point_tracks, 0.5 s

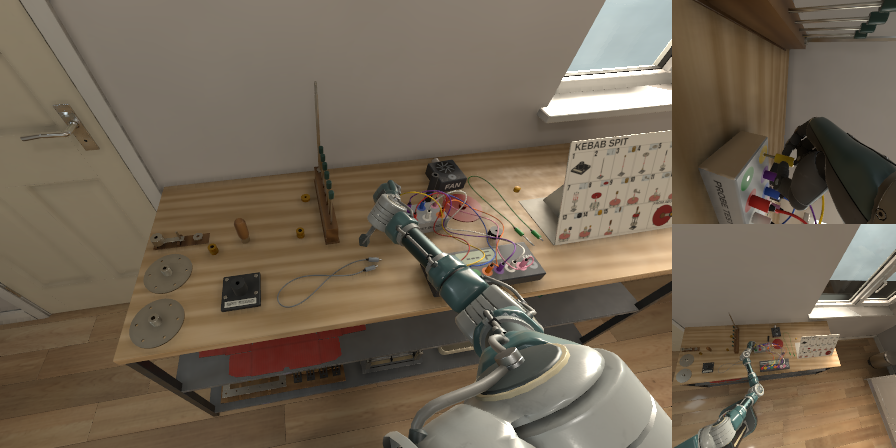R 187 -58 921, 67 12 73, -51 -65 57, 0, tips 17 36 106, 18 57 109, 7 45 63, -10 43 56, -22 42 51. Base. Camera 740, 0 -65 -76
0: (374.5, 196.5, 0.833)
1: (399.6, 205.8, 0.915)
2: (395.3, 201.7, 0.927)
3: (0.017, 0.036, 0.106)
4: (0.018, 0.057, 0.109)
5: (0.007, 0.045, 0.063)
6: (-0.010, 0.043, 0.056)
7: (-0.022, 0.042, 0.051)
base: (0.000, 0.000, 0.000)

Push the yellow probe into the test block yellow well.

0: (374.0, 200.6, 0.844)
1: (398.8, 209.5, 0.926)
2: (394.7, 205.4, 0.938)
3: (0.021, 0.060, 0.089)
4: (0.024, 0.034, 0.090)
7: (-0.021, 0.042, 0.051)
